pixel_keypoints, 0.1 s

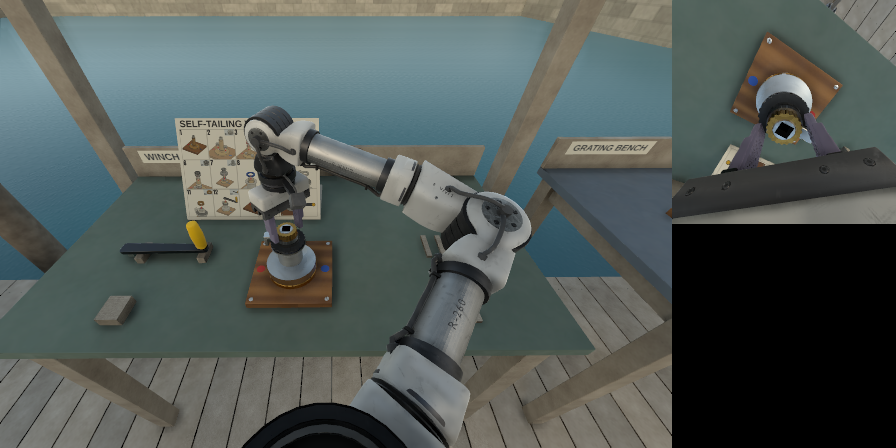R -109 12 595, 0 74 67, -71 48 -52, 56. Base. Camera 570, 0 -74 -68

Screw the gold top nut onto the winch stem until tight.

R442438500456500482443512519
